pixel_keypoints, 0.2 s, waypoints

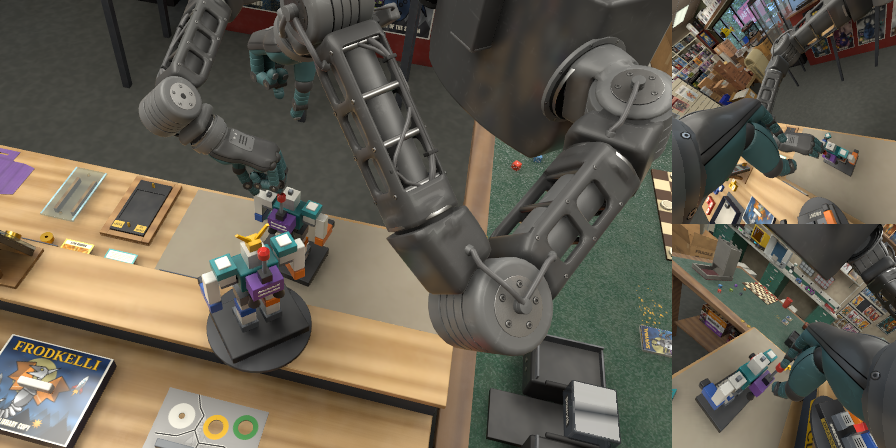R -120 -63 1033, 13 67 73, 99 -5 -13, 14, tips 15 25 124, 15 66 125, 7 43 74, -10 40 66. L -65 -167 793, -7 66 75, 53 66 -53, 19, tips 15 -23 124, 15 -70 125, 6 -44 74, -10 -40 66. Base. Camera 979, 6 -66 -75

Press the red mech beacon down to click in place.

R421379517423456517445455517t500499500i500505502m500500499r500500500 L452190501459324502446302499t500500500i500500500m500500500r500500500 B500500500
